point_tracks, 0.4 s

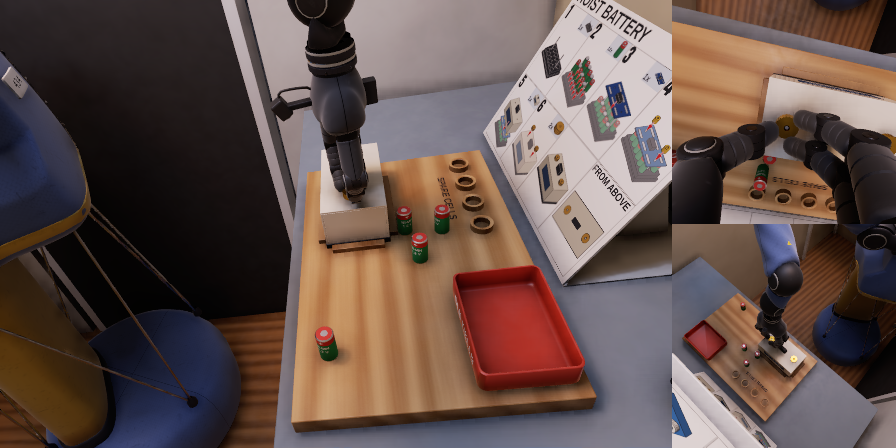R 24 -58 676, 15 75 64, -15 -62 77, 9, tips 0 -17 175, 15 19 178, -15 10 174. Base. Camera 515, -15 -76 -64
0: (339.1, 108.8, 0.599)
1: (353.0, 189.0, 0.665)
2: (349.5, 178.0, 0.687)
3: (0.000, -0.017, 0.175)
4: (0.015, 0.019, 0.178)
5: (-0.015, 0.010, 0.174)
base: (0.000, 0.000, 0.000)

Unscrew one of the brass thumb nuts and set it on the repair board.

0: (340.5, 111.1, 0.602)
1: (360.3, 188.0, 0.671)
2: (343.6, 183.0, 0.687)
3: (0.000, -0.016, 0.175)
4: (0.015, 0.012, 0.175)
5: (-0.015, 0.020, 0.178)
